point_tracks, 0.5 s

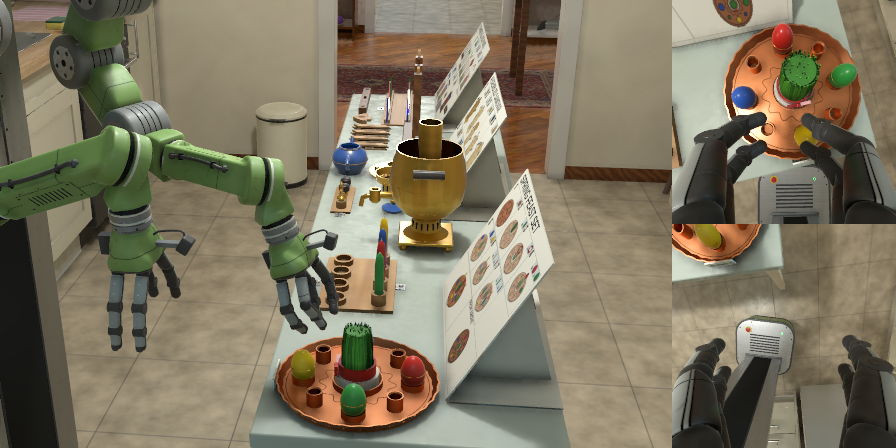R -283 136 1354, 5 90 44, -18 44 -88, 126, tips 18 -74 147, 18 74 147, -18 74 147, -18 -74 147. L -32 157 1535, 37 90 24, -34 37 -86, 38, tips 18 26 147, 18 -27 147, -18 -28 147, -18 28 147. Base. Camera 869, 0 -92 -40
0: (134.1, 242.4, 1.301)
1: (163.1, 289.1, 1.418)
2: (127.4, 340.6, 1.290)
3: (0.018, -0.074, 0.147)
4: (0.018, 0.074, 0.147)
5: (-0.018, 0.074, 0.147)
6: (-0.018, -0.074, 0.147)
10: (289.6, 252.3, 1.506)
11: (310.2, 323.1, 1.510)
12: (322.3, 307.5, 1.560)
13: (0.018, 0.026, 0.147)
14: (0.018, -0.027, 0.147)
15: (-0.018, -0.028, 0.147)
16: (-0.018, 0.028, 0.147)
base: (0.000, 0.000, 0.000)

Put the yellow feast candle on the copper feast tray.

0: (134.3, 242.3, 1.302)
1: (163.3, 288.9, 1.418)
2: (127.6, 340.4, 1.290)
10: (328.2, 210.5, 1.590)
11: (344.7, 276.9, 1.605)
12: (351.4, 265.7, 1.647)
13: (0.018, 0.022, 0.147)
14: (0.018, -0.023, 0.147)
15: (-0.018, -0.024, 0.146)
16: (-0.018, 0.023, 0.146)
